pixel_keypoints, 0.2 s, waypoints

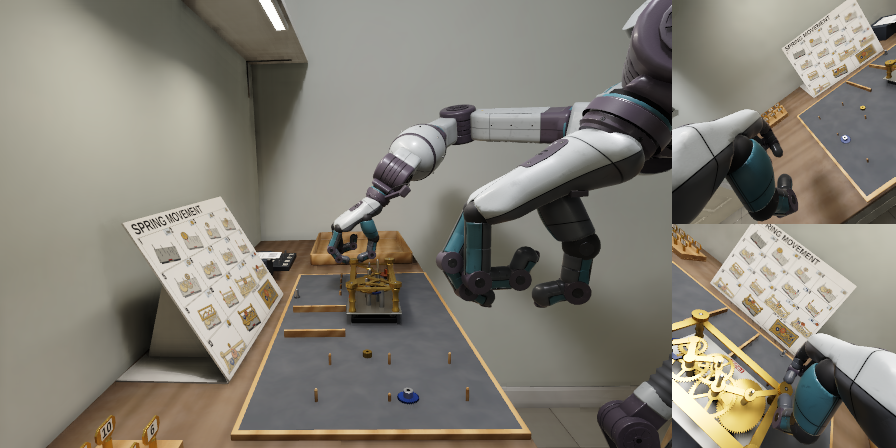R 44 100 1045, 4 99 16, -99 6 -12, 7, tips 24 38 133, 26 77 135, 9 53 82. L 171 80 393, 3 99 16, 99 -1 -12, 19, tips 25 -31 133, 25 -85 136, 9 -55 92. Base. Camera 357, -3 -99 -16

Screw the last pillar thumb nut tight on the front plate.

R515487499520557497513557503t501510496i502489495m500501498 L681437499695623500657623499t500500500i500500500m500500499 B500500500
